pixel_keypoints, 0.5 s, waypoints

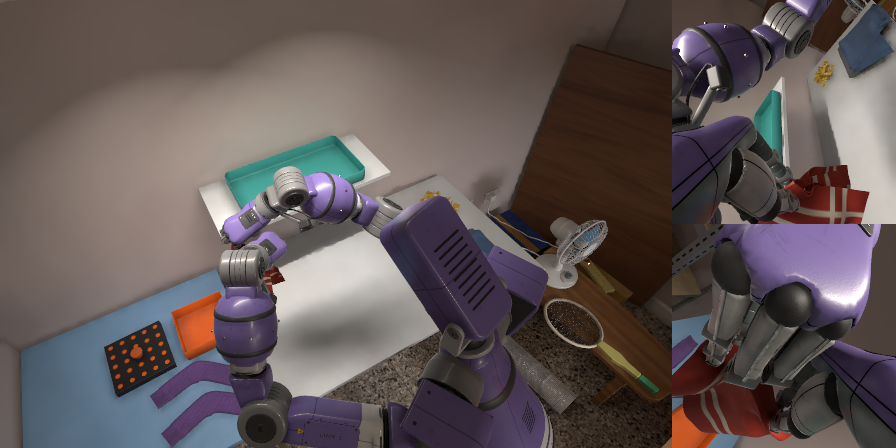R -241 45 1016, -38 34 86, -74 46 -50, 0, tips 15 37 126, 21 52 126, 1 51 126, -13 48 122. L -170 90 976, -37 33 87, -59 64 -50, 1, tips 15 -34 125, 22 -51 126, 4 -50 127, -12 -47 122. Base. Camera 1329, -3 -67 -74

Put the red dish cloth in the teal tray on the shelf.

R397471475386485475378491474t505543476i497475487m503486492r500500500 L428500471407519473411512469t506457478i496525487m502514491r500505498 B500500500
